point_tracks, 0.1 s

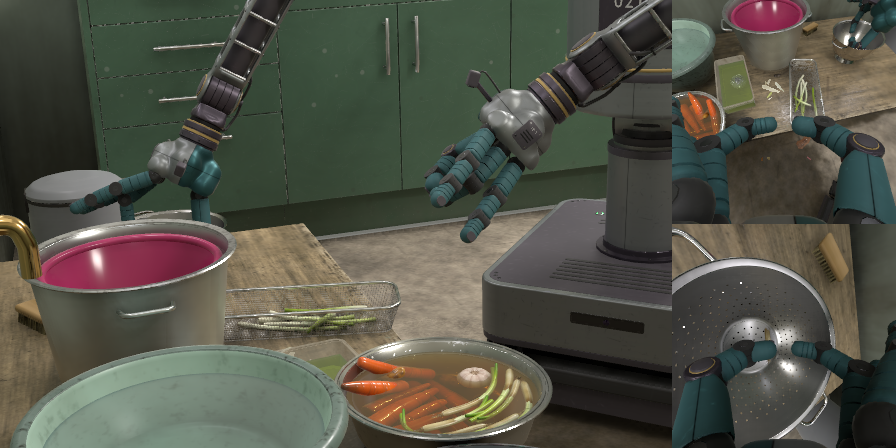R -384 47 1971, -41 91 0, -91 -41 -9, 22, tips 0 -27 208, 37 164 207, 0 24 211, -37 162 208. L 160 -50 1608, -77 62 16, -5 -30 95, 22, tips 0 27 208, 37 -164 207, 0 -23 211, -37 -164 207. Camera 985, -5 -95 -31
0: (173.3, 192.8, 1.971)
1: (159.0, 249.9, 1.973)
2: (140.0, 241.5, 1.969)
3: (0.000, -0.027, 0.208)
4: (0.037, 0.164, 0.207)
5: (0.000, 0.024, 0.211)
6: (-0.037, 0.162, 0.208)
10: (486.6, 148.5, 1.589)
11: (428.4, 190.2, 1.628)
12: (431.9, 196.9, 1.587)
13: (0.000, 0.027, 0.208)
14: (0.037, -0.164, 0.207)
15: (0.000, -0.023, 0.211)
16: (-0.037, -0.164, 0.207)

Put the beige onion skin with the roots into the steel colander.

0: (174.5, 180.8, 1.963)
1: (160.2, 238.2, 1.965)
2: (140.9, 229.7, 1.962)
3: (0.000, -0.026, 0.208)
4: (0.037, 0.163, 0.207)
6: (-0.037, 0.164, 0.207)
10: (486.6, 148.4, 1.589)
11: (428.4, 190.0, 1.627)
12: (431.9, 196.7, 1.588)
